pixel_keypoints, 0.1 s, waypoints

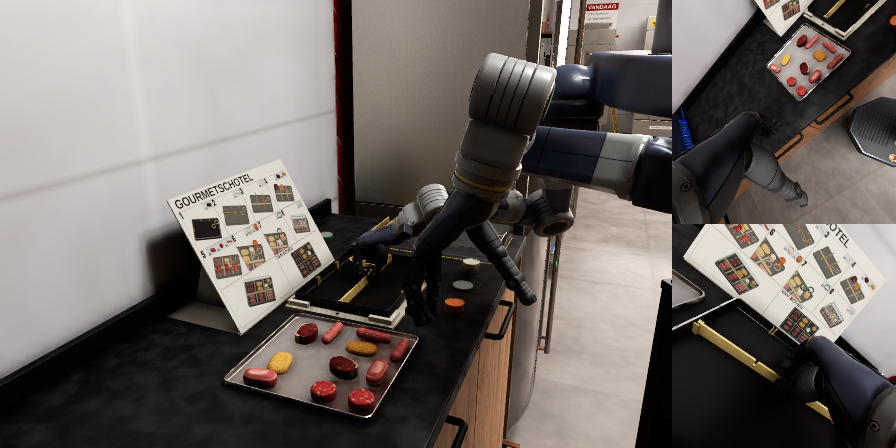R 73 119 1284, -15 91 38, -90 -28 33, 0, tips 15 40 123, 23 53 125, 6 53 125, -10 41 59, -20 38 54. L 159 90 631, 34 94 10, 78 -22 -58, 96, tips 15 12 123, 21 -106 124, 4 -106 125, -13 -107 122, -28 -104 102. Base. Camera 549, -3 -95 -31

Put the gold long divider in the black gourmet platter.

R539506500534578500526574500t500501499i500500500m500500500r501500500l501500500 L603469499686604500592626500 B500500500
